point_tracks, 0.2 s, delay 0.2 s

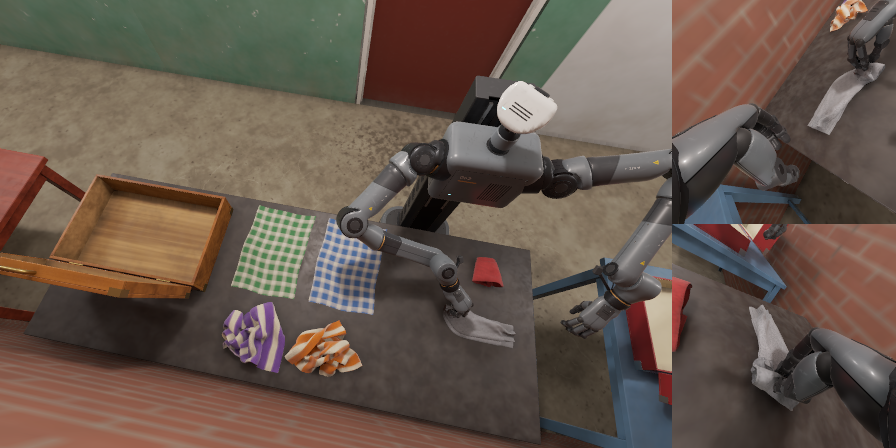R 453 308 1179, 8 52 85, 58 67 -46, 3, tips 16 35 124, 24 53 126, 6 56 126, -13 49 122. L 782 312 1049, -3 39 92, 65 -69 32, 36, tips 17 -21 124, 26 -73 125, 6 -73 124, -15 -73 121. Base. Camera 1999, 3 -39 -92
0: (464.5, 295.0, 1.077)
1: (453.6, 303.0, 1.184)
2: (458.4, 307.9, 1.173)
3: (0.016, 0.035, 0.124)
4: (0.024, 0.053, 0.126)
5: (0.006, 0.056, 0.126)
6: (-0.013, 0.049, 0.122)
10: (598.4, 311.9, 0.939)
11: (573.1, 310.2, 1.058)
12: (566.3, 323.4, 1.040)
13: (0.017, -0.021, 0.124)
14: (0.026, -0.073, 0.125)
15: (0.006, -0.073, 0.124)
16: (-0.015, -0.073, 0.121)
base: (0.000, 0.000, 0.000)

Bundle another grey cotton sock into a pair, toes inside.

0: (471.3, 299.6, 1.060)
1: (457.2, 304.6, 1.171)
2: (461.5, 308.8, 1.164)
3: (0.023, 0.078, 0.101)
4: (0.022, 0.024, 0.111)
5: (0.006, 0.039, 0.117)
6: (-0.012, 0.048, 0.121)
14: (0.026, -0.074, 0.125)
16: (-0.015, -0.073, 0.122)
